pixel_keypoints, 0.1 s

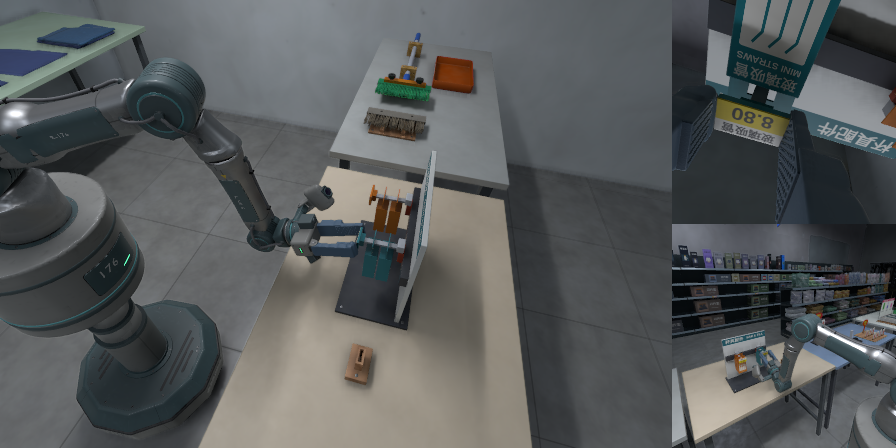R 52 16 763, 93 -2 -37, 26 -69 68, 46. Base. Camera 761, 4 -68 -73

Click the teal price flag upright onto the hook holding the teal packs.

R473509502517530492525489511 B500500500
